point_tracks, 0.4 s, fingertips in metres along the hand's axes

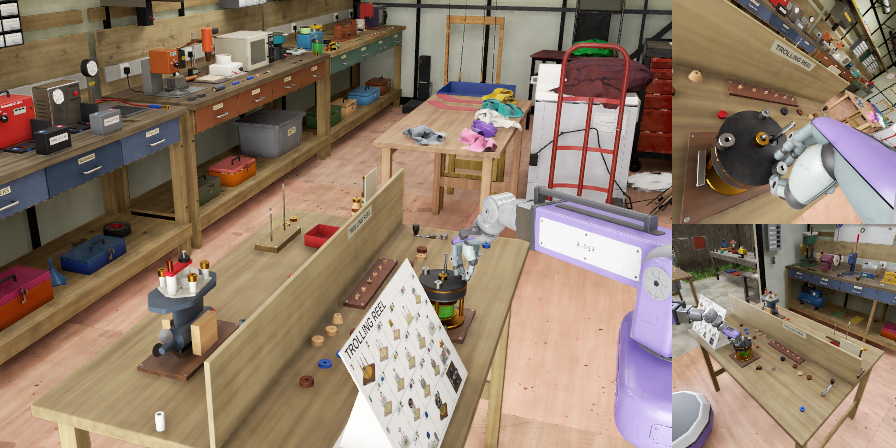R 316 121 1806, 2 94 35, -41 -31 86, 19, tips 15 30 122, 24 64 122, 6 65 122, -8 30 74, -17 30 65. Base. Camera 907, 0 -93 -36
0: (464.4, 226.6, 1.764)
1: (466.7, 274.8, 1.789)
2: (457.8, 269.0, 1.822)
3 thumb: (0.015, 0.030, 0.122)
4 index: (0.024, 0.064, 0.122)
5 middle: (0.006, 0.065, 0.122)
6 ring: (-0.008, 0.030, 0.074)
7 little: (-0.017, 0.030, 0.065)
base: (0.000, 0.000, 0.000)

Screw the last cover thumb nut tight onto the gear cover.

0: (465.3, 226.1, 1.764)
1: (469.3, 271.9, 1.803)
2: (455.5, 270.5, 1.811)
3 thumb: (0.015, 0.035, 0.122)
4 index: (0.023, 0.062, 0.122)
5 middle: (0.007, 0.061, 0.122)
6 ring: (-0.009, 0.031, 0.078)
7 little: (-0.018, 0.032, 0.071)
base: (0.000, 0.000, -0.001)
